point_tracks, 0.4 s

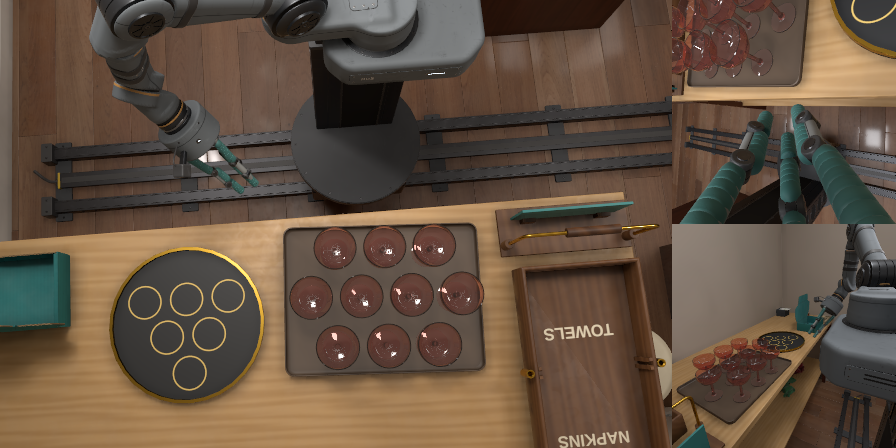R -186 -89 1264, 51 50 70, -69 72 0, 26. Base. Camera 2253, 1 -17 -99
0: (205.3, 145.0, 1.181)
1: (251.8, 171.6, 1.265)
2: (236.3, 187.6, 1.264)
base: (0.000, 0.000, 0.000)

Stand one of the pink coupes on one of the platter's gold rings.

0: (232.3, 174.8, 1.245)
1: (281.9, 198.0, 1.309)
2: (269.4, 215.6, 1.305)
